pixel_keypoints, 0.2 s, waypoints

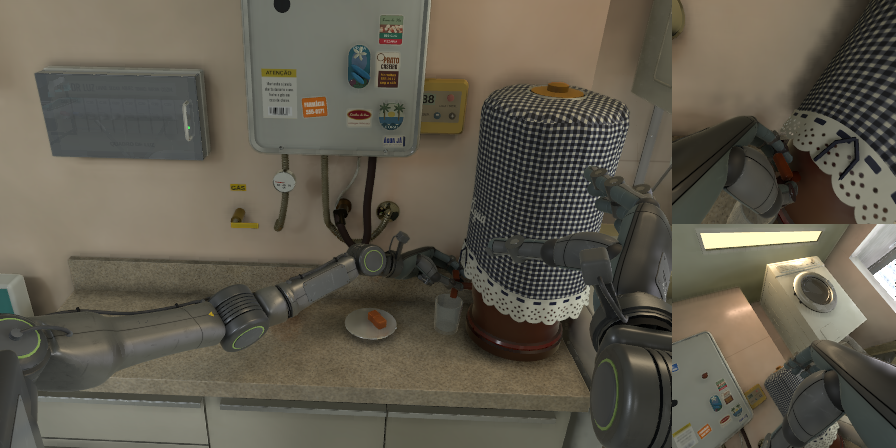R 226 -11 588, -38 -28 88, 83 -53 19, 114, tips 18 -13 147, 25 124 148, 5 125 149, -15 125 145, -33 123 122. L 295 137 1343, 84 53 -7, -33 42 -85, 25, tips 18 -36 147, 28 -82 150, 7 -76 148, -12 -49 68, -25 -49 62. Camera 854, 1 -90 -44

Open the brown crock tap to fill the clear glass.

R812538498663534499759434499 L578545499619593497622576501t500504501i500504499m500498501r500500503l500500503
